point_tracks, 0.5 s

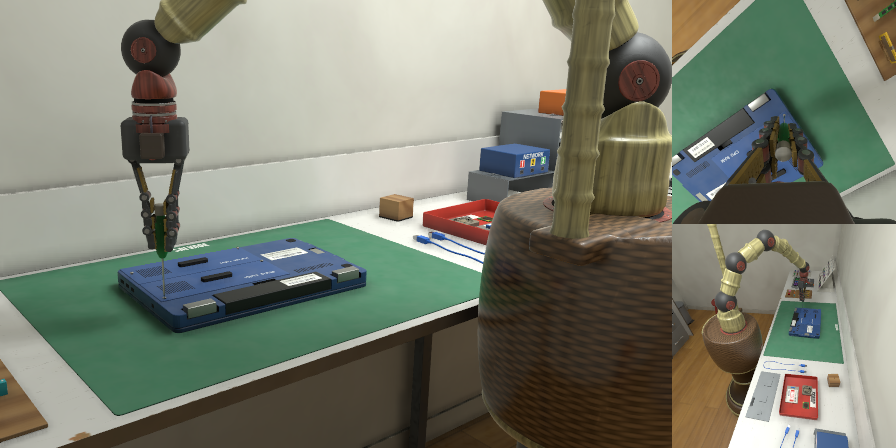R -267 18 1075, -1 96 27, -100 1 -10, 13. Base. Camera 448, 2 -96 -27
0: (156.1, 157.4, 1.042)
1: (171.3, 234.8, 1.076)
2: (149.3, 235.1, 1.073)
base: (0.000, 0.000, 0.000)

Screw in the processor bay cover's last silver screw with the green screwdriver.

0: (159.2, 165.7, 1.045)
1: (170.2, 242.3, 1.080)
2: (156.0, 243.0, 1.076)
